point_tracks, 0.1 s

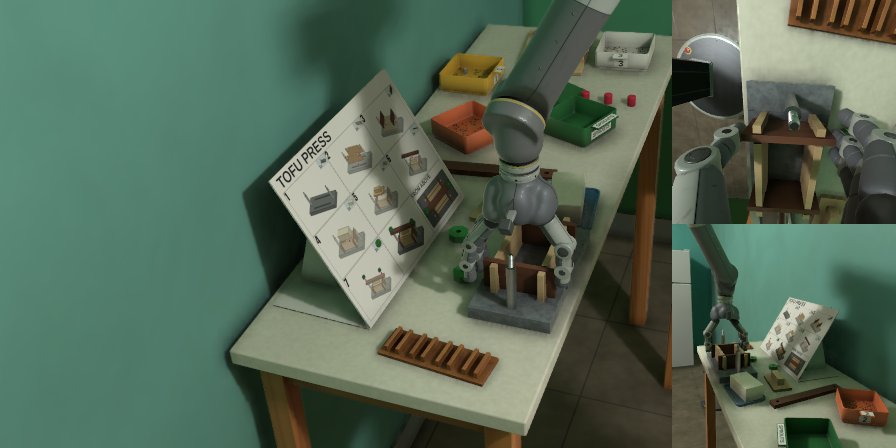R 301 69 1527, 13 83 54, -89 -13 43, 114, tips 0 -63 180, 30 79 178, 0 73 179, -30 78 178. Base. Camera 1015, -12 -82 -55
0: (519.7, 203.3, 1.463)
1: (563.3, 272.5, 1.499)
2: (482.1, 260.0, 1.556)
3: (0.000, -0.063, 0.180)
4: (0.030, 0.079, 0.178)
5: (0.000, 0.073, 0.179)
6: (-0.030, 0.078, 0.178)
base: (0.000, 0.000, 0.000)

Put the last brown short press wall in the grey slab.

0: (519.8, 204.2, 1.464)
1: (558.8, 272.7, 1.503)
2: (486.4, 261.5, 1.554)
3: (0.000, -0.060, 0.180)
5: (0.000, 0.070, 0.180)
6: (-0.030, 0.079, 0.178)
